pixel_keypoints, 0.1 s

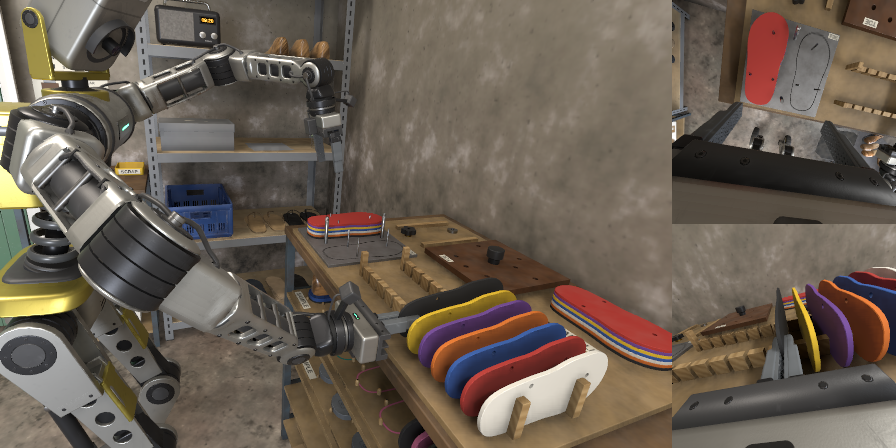R 128 164 680, 92 -5 38, 37 35 -86, 3. L -17 -155 987, 13 90 42, 37 35 -86, 110. Base. Camera 439, 7 -94 -35

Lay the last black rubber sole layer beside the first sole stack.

R511629483573610481578619487 L486333500 B500500500
